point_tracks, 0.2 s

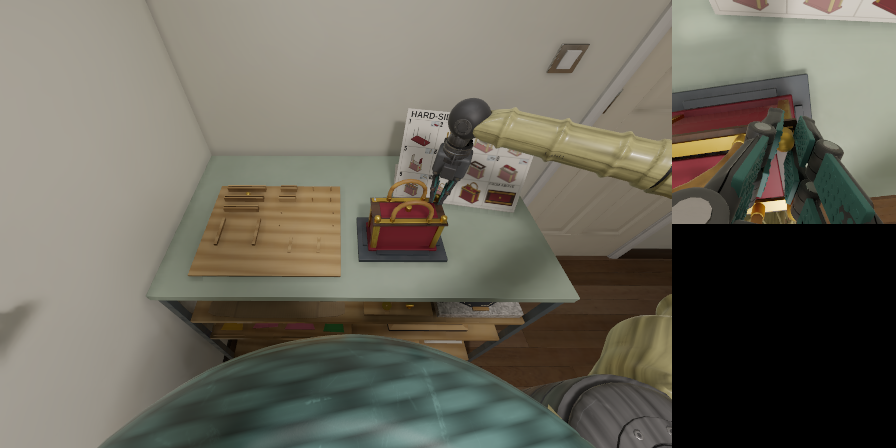R 294 -86 788, 0 63 78, 90 33 -27, 13. Base. Head -10 51. Camera 727, 0 -63 -78
0: (451.5, 158.9, 0.694)
1: (431.8, 191.1, 0.792)
2: (443.4, 194.6, 0.783)
base: (0.000, 0.000, 0.000)
head: (-0.173, 0.889)

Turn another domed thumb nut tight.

0: (451.6, 158.9, 0.693)
1: (434.7, 190.9, 0.792)
2: (440.5, 194.8, 0.782)
